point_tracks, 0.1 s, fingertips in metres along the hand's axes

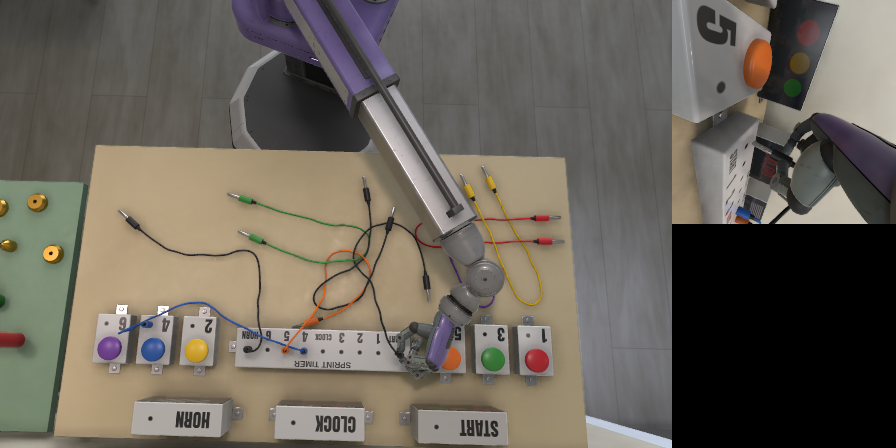R 117 257 992, -89 25 38, 16 95 -26, 0, tips 19 37 104, 20 59 105, 7 33 70, -8 29 63, -17 31 55. Base. Camera 1120, 0 -23 -97
0: (455.3, 344.6, 0.947)
1: (394.0, 349.3, 0.995)
2: (395.9, 359.7, 0.990)
3 thumb: (0.019, 0.037, 0.104)
4 index: (0.020, 0.059, 0.105)
5 middle: (0.007, 0.033, 0.070)
6 ring: (-0.008, 0.029, 0.063)
7 little: (-0.017, 0.031, 0.055)
base: (0.000, 0.000, 0.000)

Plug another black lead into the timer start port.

0: (455.5, 344.7, 0.950)
1: (393.6, 349.0, 0.995)
2: (395.6, 359.7, 0.990)
3 thumb: (0.019, 0.051, 0.093)
4 index: (0.021, 0.045, 0.096)
5 middle: (0.007, 0.033, 0.069)
6 ring: (-0.008, 0.029, 0.062)
